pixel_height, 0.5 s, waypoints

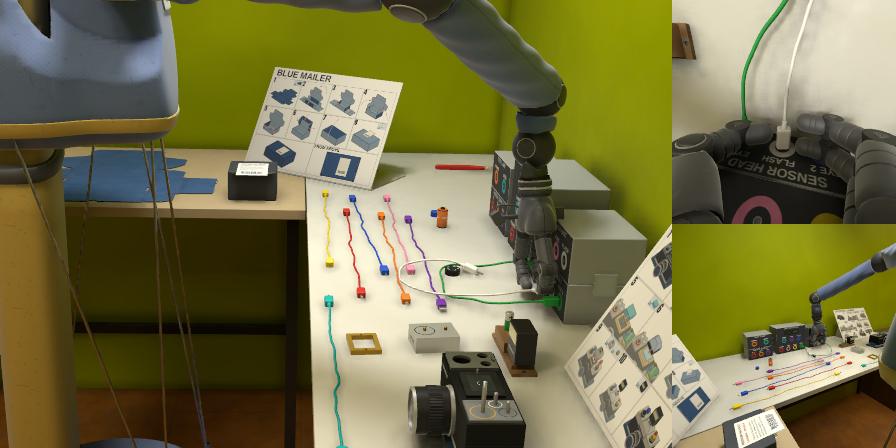R 387 612 1518, 8 98 -20, -4 20 98, 26, tips 0 -24 159, 15 23 160, -15 24 160. Base. Camera 640, 1 31 95, 100 -3 0

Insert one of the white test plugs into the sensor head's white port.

R528271062500502499501t500500501i500500499m500501501 B500500500
